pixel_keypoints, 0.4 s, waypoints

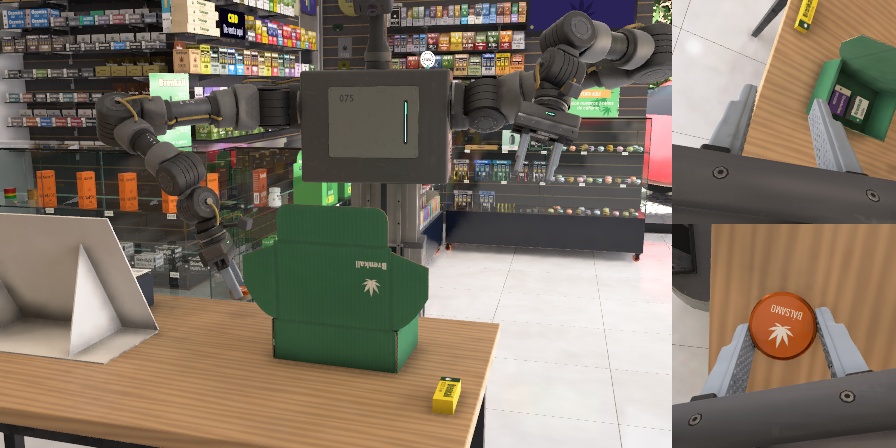R -217 146 1622, 41 90 17, 0 18 -98, 51. L 356 -95 1309, -30 92 -26, -95 -28 12, 45. Base. Camera 494, -1 -98 -18

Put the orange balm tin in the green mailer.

R405500463432574446414584454 L711335499679414499714429499 B500500500
